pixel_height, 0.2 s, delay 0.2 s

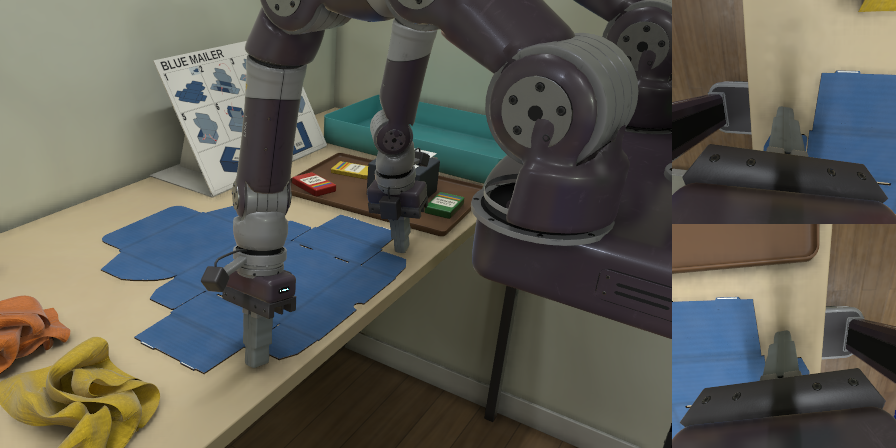R 142 571 1118, 16 98 10, 90 -11 -43, 0. L -86 571 768, -2 98 -21, -73 13 68, 0. Base. Camera 586, 2 43 90, 100 -4 0

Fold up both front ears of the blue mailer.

R399245013499500500500 L257351012501500500500 B500500500
